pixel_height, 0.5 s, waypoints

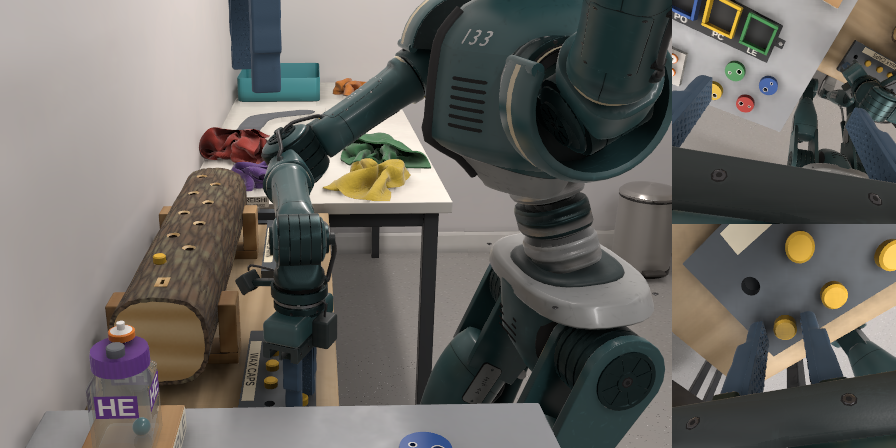R -47 538 864, -1 100 -1, 38 1 92, 28. L -66 89 627, 0 100 0, -24 0 97, 110. Base. Camera 571, 0 34 94, 100 0 0

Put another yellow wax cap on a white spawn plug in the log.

R300394028500500500480 L253063482 B500500500
